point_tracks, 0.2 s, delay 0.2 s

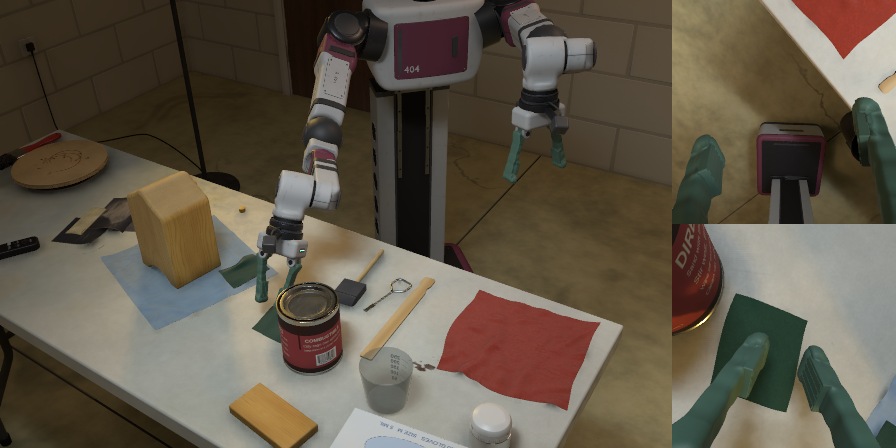R -122 140 1357, -21 97 13, -86 -24 45, 26. L 370 -104 1336, 7 88 48, -89 27 -36, 100. Camera 908, -6 -83 -55
0: (283.0, 235.4, 1.342)
1: (280.4, 300.3, 1.347)
2: (260.7, 293.3, 1.368)
10: (537.8, 105.4, 1.278)
11: (507.9, 174.9, 1.314)
12: (559.1, 159.3, 1.357)

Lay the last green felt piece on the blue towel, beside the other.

0: (282.7, 235.5, 1.343)
1: (279.3, 300.1, 1.349)
2: (261.1, 293.8, 1.367)
10: (537.8, 105.3, 1.278)
11: (507.9, 174.8, 1.314)
12: (559.1, 159.1, 1.357)
